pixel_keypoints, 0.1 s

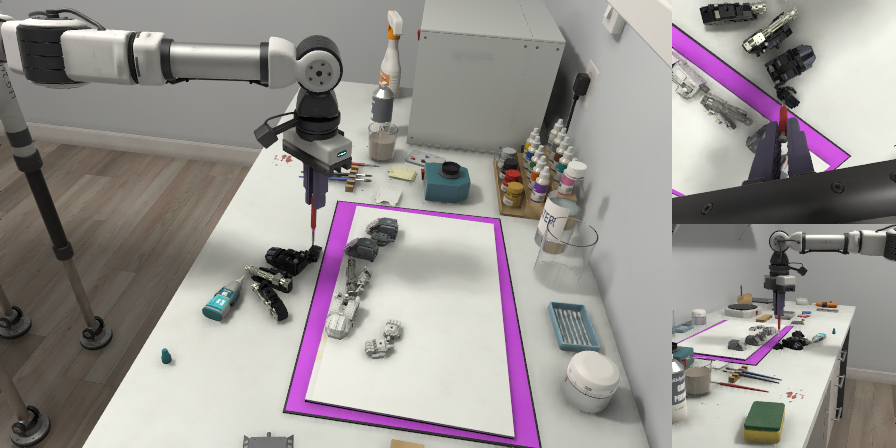R -34 -42 866, -4 81 59, -68 -45 57, 8. Camera 611, 3 -80 -60

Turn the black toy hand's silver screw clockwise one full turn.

R480365503482468505475460500
